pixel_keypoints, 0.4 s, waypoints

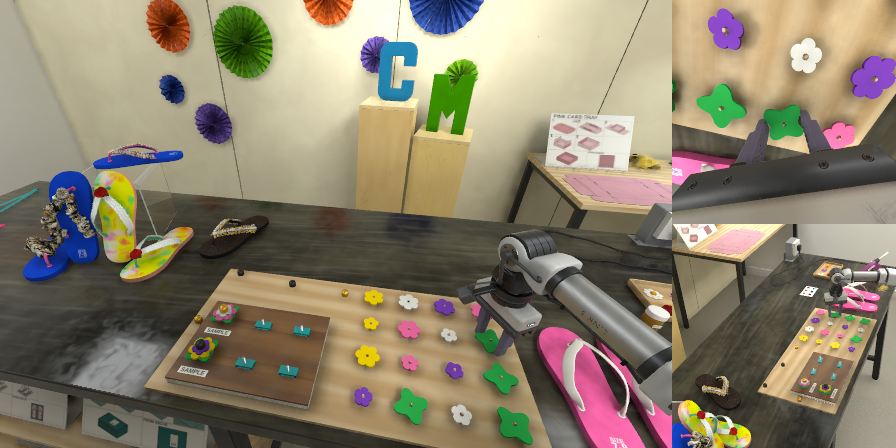R 317 236 616, 0 85 52, -32 -50 81, 44. Base. Camera 555, 0 -85 -53

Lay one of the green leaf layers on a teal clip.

R649566447644652460622622446 B500500500
